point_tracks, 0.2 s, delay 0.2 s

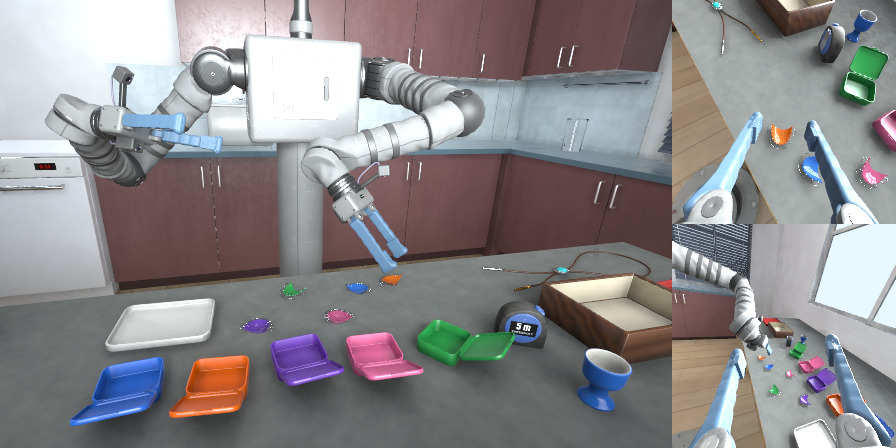R -251 -163 649, 98 14 -12, -12 -3 -99, 124. L 119 68 745, 59 81 -2, -42 28 -86, 68. Camera 366, 3 -95 -33
0: (138.1, 126.7, 0.664)
1: (215.8, 143.8, 0.721)
2: (175.9, 121.8, 0.578)
10: (358.2, 209.2, 0.747)
11: (385.4, 263.4, 0.707)
12: (397.3, 248.3, 0.783)

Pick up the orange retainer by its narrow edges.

10: (362.1, 228.1, 0.756)
11: (389.5, 282.6, 0.716)
12: (400.5, 265.7, 0.792)
